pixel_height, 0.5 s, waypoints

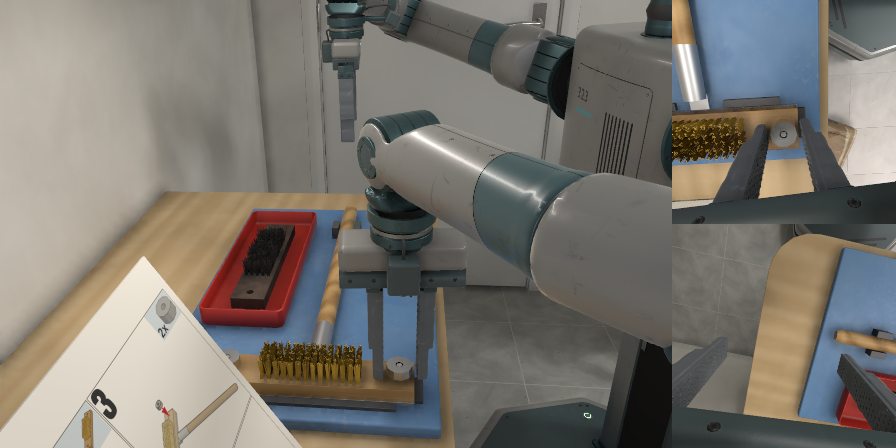R 14 337 1123, 0 100 0, -6 0 -100, 128. L 57 448 539, 0 100 0, 100 0 -3, 38. Camera 505, -2 44 90, 100 4 0

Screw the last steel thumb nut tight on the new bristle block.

R348123169 L399364058500358501500
